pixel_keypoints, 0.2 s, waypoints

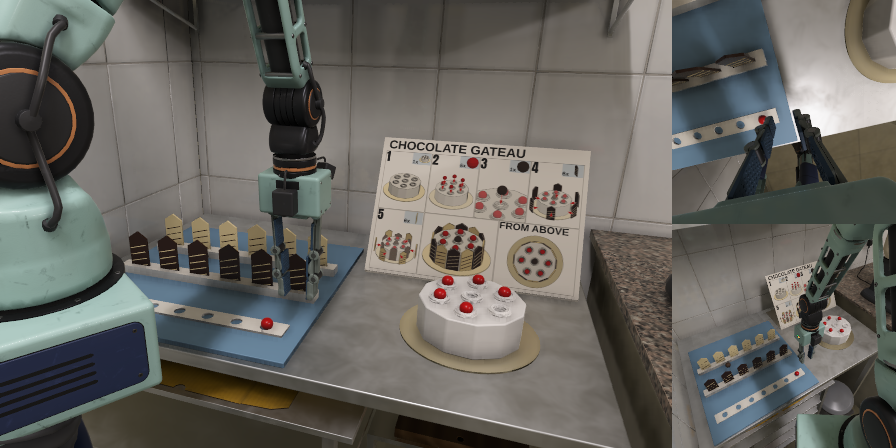R -61 94 795, 0 94 34, 96 10 -28, 34. Base. Camera 1251, 2 -94 -33

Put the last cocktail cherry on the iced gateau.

R432489512421591511451597511 B500500500
